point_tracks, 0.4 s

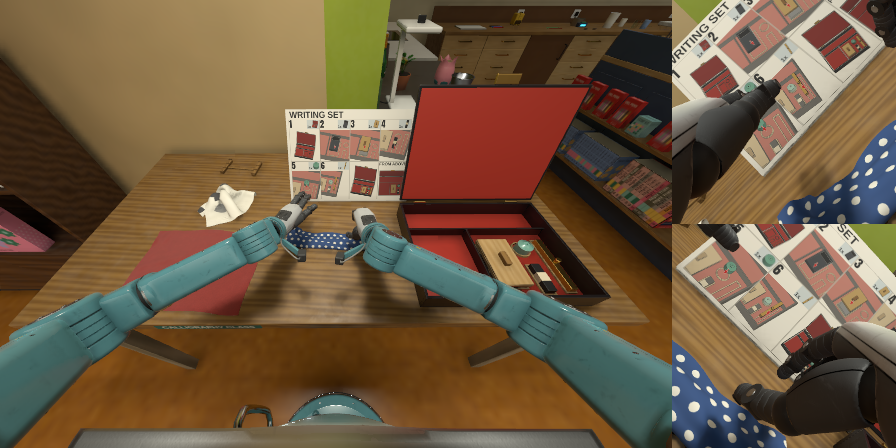R 66 24 645, -3 37 93, -7 -93 37, 28, tips 46 44 120, 23 93 126, 4 80 130. L -108 13 652, 7 37 93, -19 92 -35, 29, tips 56 -104 74, 27 -143 97, 4 -153 102. Base. Head 0 49. Camera 1362, 0 -66 -75
0: (363.9, 214.6, 0.533)
1: (358.7, 239.3, 0.636)
2: (357.0, 223.6, 0.654)
3: (0.046, 0.044, 0.120)
4: (0.023, 0.093, 0.126)
5: (0.004, 0.080, 0.130)
10: (286.7, 210.1, 0.541)
11: (295.8, 235.5, 0.644)
12: (300.0, 219.9, 0.661)
13: (0.056, -0.104, 0.074)
14: (0.027, -0.143, 0.097)
15: (0.004, -0.153, 0.102)
base: (0.000, 0.000, 0.000)
head: (0.001, 0.849)

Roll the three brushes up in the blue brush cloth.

0: (363.9, 214.6, 0.533)
1: (358.7, 238.9, 0.636)
2: (357.0, 223.9, 0.653)
3: (0.058, 0.103, 0.074)
4: (0.026, 0.140, 0.100)
5: (0.005, 0.148, 0.108)
14: (0.027, -0.144, 0.096)
15: (0.005, -0.153, 0.103)
